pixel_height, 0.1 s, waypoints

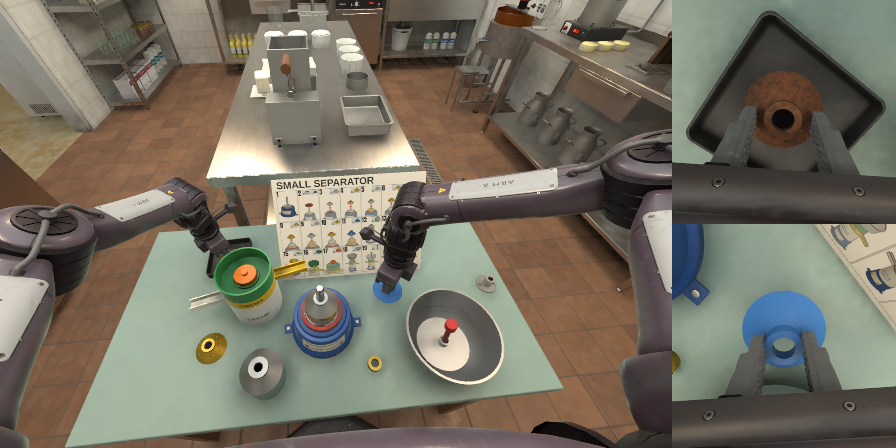R 139 623 338, 0 100 1, 54 0 84, 30. L -334 682 474, 12 99 10, 65 0 -76, 46. Base. Camera 717, 0 75 66, 100 0 0

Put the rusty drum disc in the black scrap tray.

R388283094500500500470 L222247068 B500500500
